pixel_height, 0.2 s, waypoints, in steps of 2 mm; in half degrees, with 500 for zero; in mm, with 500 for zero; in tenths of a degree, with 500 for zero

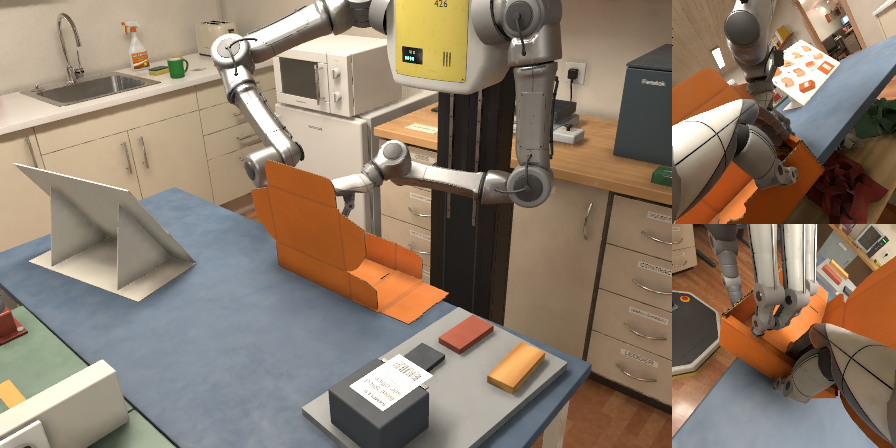R -144 732 1314, -13 98 11, 72 17 -67, 4, tips 17 39 134, 24 59 133, 8 59 135, -11 59 130. L -60 677 1368, -39 91 -15, 84 42 33, 46, tips 14 -21 134, 25 -84 135, 6 -81 135, -11 -81 131. Base. Camera 1592, -3 45 89, 100 6 0

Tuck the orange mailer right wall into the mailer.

R295252427500500500496t504533484i499492497m497486493r500498500 L327219459506500483510t498509500i500501500m500491500r500490500
